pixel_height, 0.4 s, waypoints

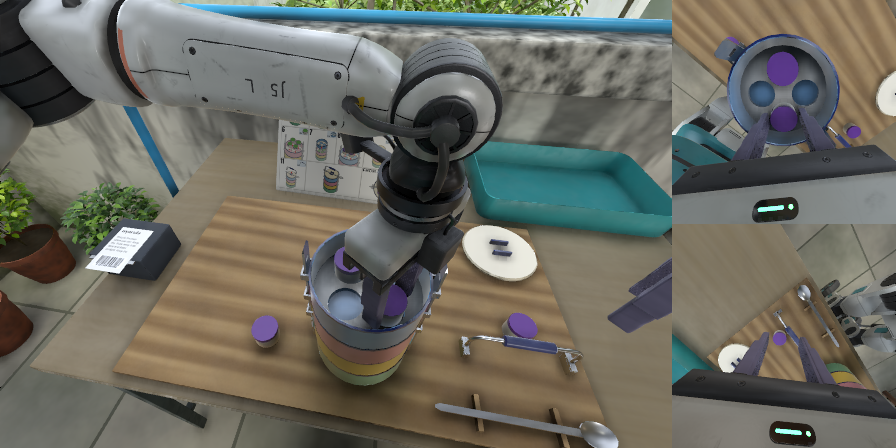R 373 323 171, 0 100 0, -82 0 -58, 55. L 69 336 184, 0 100 0, 73 0 69, 55. Base. Camera 547, 0 72 69, 100 0 0

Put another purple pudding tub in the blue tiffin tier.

R636304224 L389278269500500500499 B500500500
